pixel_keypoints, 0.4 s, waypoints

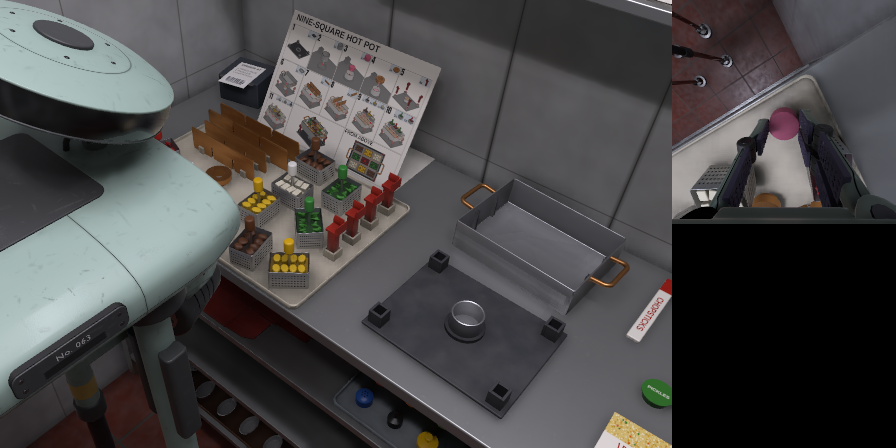R -450 -118 1457, -4 74 67, -34 -64 69, 37. Base. Camera 945, 4 -75 -66

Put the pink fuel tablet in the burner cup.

R290298446301382451298364448 B500500500
